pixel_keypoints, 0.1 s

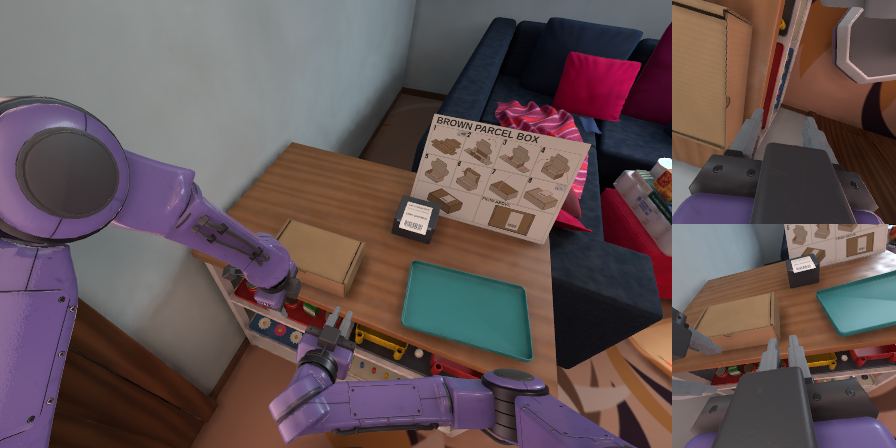R 12 195 633, 31 -39 87, 93 29 -21, 16. L -113 171 692, 5 53 84, -31 81 -50, 58. Base. Head -2 48. Camera 1529, 0 -67 -75

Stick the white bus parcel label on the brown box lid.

R488697514500628511516636509 L438574505445629504456581505 B500500500 E499500
